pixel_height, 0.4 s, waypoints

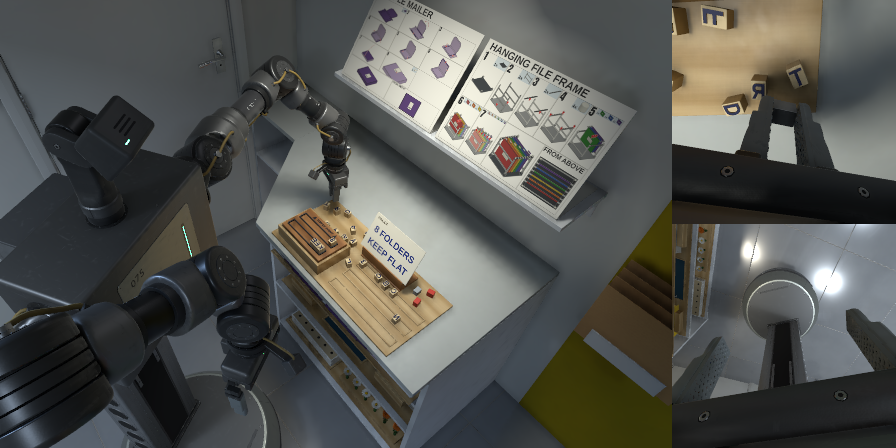R -110 789 373, 0 100 0, -33 0 -94, 110. L 30 1150 1198, 1 100 -2, -39 2 92, 21. Camera 1223, 2 73 68, 100 -3 0

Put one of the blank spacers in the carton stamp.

R256375434500500500500 L331206106493576500495
